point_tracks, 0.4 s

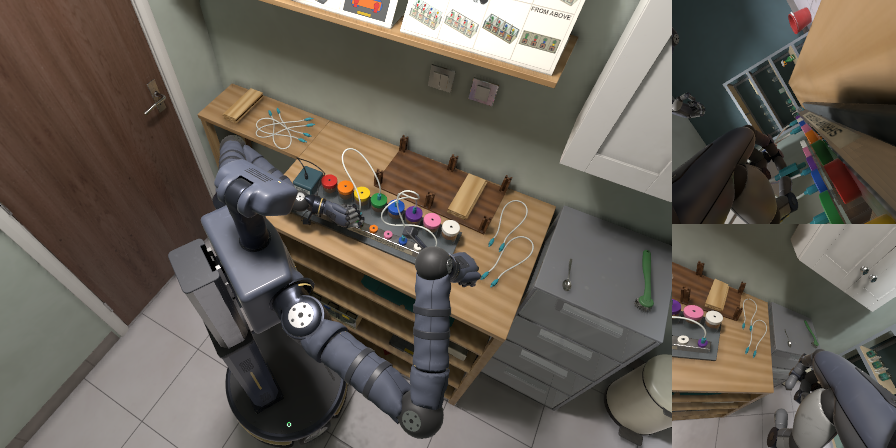R 285 139 1093, 2 58 82, 86 -43 28, 15, tips 17 26 106, 17 68 107, 6 44 74, -10 41 66, -21 39 59. L 93 -40 1539, 90 -24 36, -42 -73 54, 1, tips 19 -35 106, 20 -57 107, 6 -45 63, -10 -43 56, -22 -42 51. Base. Camera 2204, -3 -58 -81
0: (460.2, 253.8, 0.995)
1: (444.6, 282.3, 1.088)
2: (455.7, 275.7, 1.098)
3: (0.017, 0.026, 0.106)
4: (0.017, 0.068, 0.107)
5: (0.006, 0.044, 0.074)
6: (-0.010, 0.041, 0.066)
7: (-0.021, 0.039, 0.059)
10: (330.7, 219.9, 1.495)
11: (360.5, 209.5, 1.545)
12: (363.1, 213.8, 1.533)
13: (0.019, -0.035, 0.106)
14: (0.020, -0.057, 0.107)
15: (0.006, -0.045, 0.063)
16: (-0.010, -0.043, 0.056)
17: (-0.022, -0.042, 0.051)
base: (0.000, 0.000, 0.000)

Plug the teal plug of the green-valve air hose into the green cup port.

0: (460.2, 253.8, 0.995)
1: (444.5, 282.4, 1.088)
2: (455.8, 275.7, 1.098)
5: (0.006, 0.043, 0.073)
6: (-0.010, 0.040, 0.065)
7: (-0.022, 0.039, 0.058)
10: (330.5, 221.5, 1.505)
11: (360.1, 212.0, 1.555)
12: (362.6, 216.1, 1.544)
13: (0.021, -0.051, 0.096)
14: (0.022, -0.041, 0.096)
